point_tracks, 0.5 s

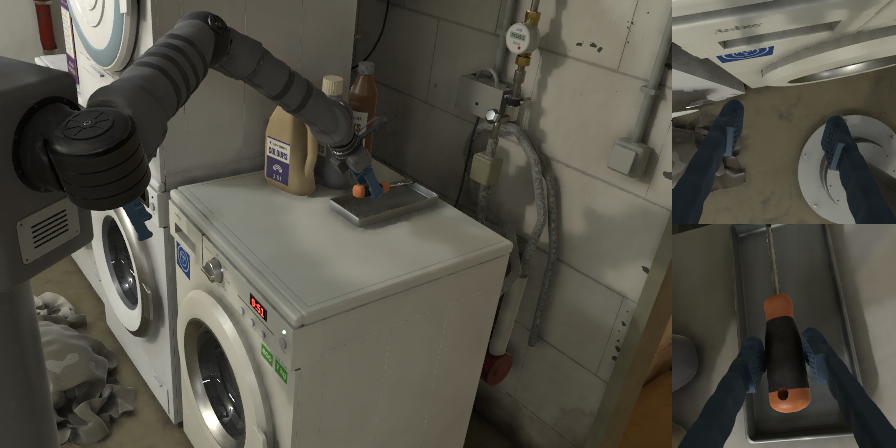R 81 -89 1548, 36 51 78, 59 53 -61, 32. L -448 0 1513, 28 79 54, 25 48 -84, 70. Camera 1575, 8 -87 -48
0: (351.7, 156.0, 1.454)
1: (362.1, 180.1, 1.564)
2: (375.7, 191.0, 1.532)
10: (118.6, 180.6, 1.448)
11: (142.6, 232.8, 1.476)
12: (142.4, 214.0, 1.551)

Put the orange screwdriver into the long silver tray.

0: (349.9, 171.4, 1.472)
1: (364.4, 197.5, 1.572)
2: (369.6, 201.8, 1.560)
